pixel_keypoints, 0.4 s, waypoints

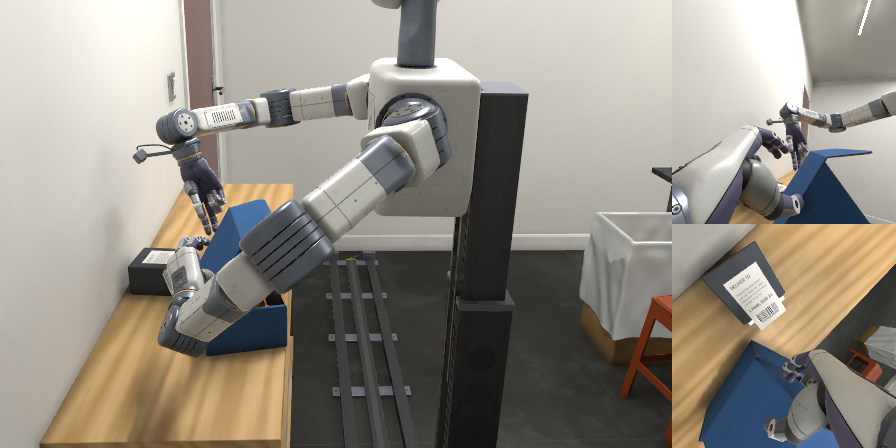R -292 -7 1501, 34 82 -47, 14 45 88, 59, tips 15 10 124, 24 84 125, 6 84 125, -10 40 66, -21 39 60. L -239 71 1287, 27 -5 96, 56 82 -11, 59, tips 15 -10 124, 23 -84 125, 6 -84 126, -10 -40 66, -21 -39 59. Base. Camera 730, 1 -94 -35

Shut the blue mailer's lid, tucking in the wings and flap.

R354433497365489508370504491t500516500i500483500m500483500r500500499l500500499 L347544501388567499373515501t500500500i500501500m500500500r500500500l499500501 B500501500
